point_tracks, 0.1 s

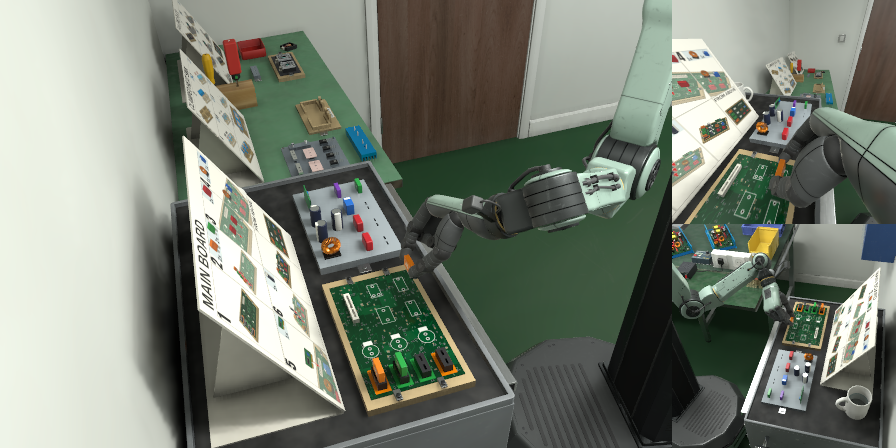R 125 59 949, -52 74 42, -23 -60 76, 12, tips 20 34 148, 21 77 150, 9 54 76, -14 52 67. Camera 710, -8 -79 -61
0: (456.1, 203.6, 0.898)
1: (414.6, 265.5, 0.937)
2: (408.2, 252.9, 0.961)
3: (0.020, 0.034, 0.148)
4: (0.021, 0.077, 0.150)
5: (0.009, 0.054, 0.076)
6: (-0.014, 0.052, 0.067)

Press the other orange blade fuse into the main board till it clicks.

0: (469.0, 223.3, 0.859)
1: (424.3, 285.0, 0.902)
2: (419.9, 276.4, 0.917)
3: (0.021, 0.050, 0.144)
4: (0.023, 0.062, 0.146)
5: (0.009, 0.053, 0.076)
6: (-0.014, 0.051, 0.068)
